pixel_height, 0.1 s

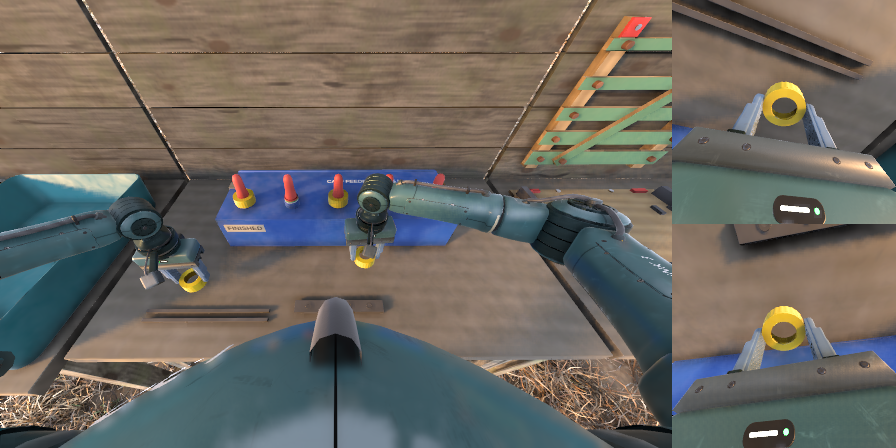R 77 492 338, -1 100 1, -100 0 -9, 54. L -354 495 273, -1 100 0, -100 -1 -10, 54. Base. Head 0 48. Camera 556, 0 74 67, 100 0 0

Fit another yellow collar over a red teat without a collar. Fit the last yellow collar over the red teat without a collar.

R367241117500500500496 L187262108500500500495 E500499
